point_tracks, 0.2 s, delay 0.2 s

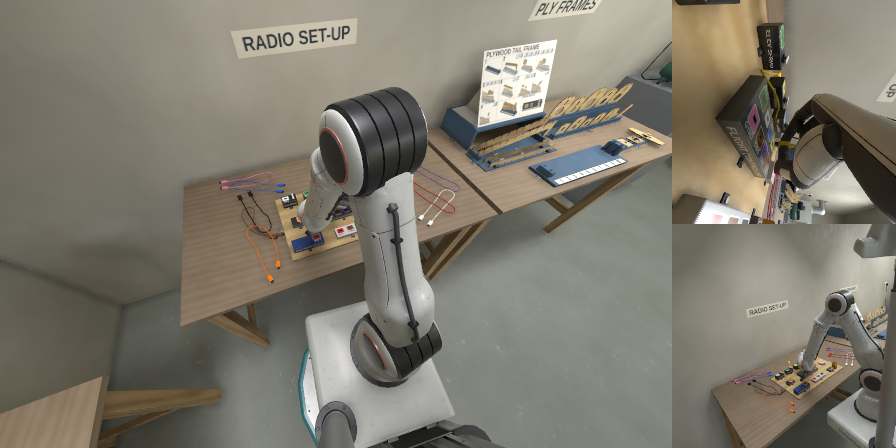R 73 -110 896, 75 6 66, -33 -83 45, 0, tips 24 55 154, 27 77 156, 9 63 90, -14 61 80, -31 59 73. Base. Camera 714, 0 -58 -81
0: (330.6, 190.7, 0.817)
1: (354.3, 197.5, 0.892)
2: (352.4, 193.6, 0.901)
3: (0.024, 0.055, 0.154)
4: (0.027, 0.077, 0.156)
5: (0.009, 0.063, 0.090)
6: (-0.014, 0.061, 0.080)
7: (-0.031, 0.059, 0.073)
base: (0.000, 0.000, 0.000)

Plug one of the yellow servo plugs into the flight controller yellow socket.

0: (331.0, 191.9, 0.823)
1: (354.5, 198.5, 0.898)
2: (352.7, 194.6, 0.907)
3: (0.028, 0.077, 0.141)
4: (0.030, 0.057, 0.143)
6: (-0.014, 0.061, 0.079)
7: (-0.031, 0.060, 0.073)
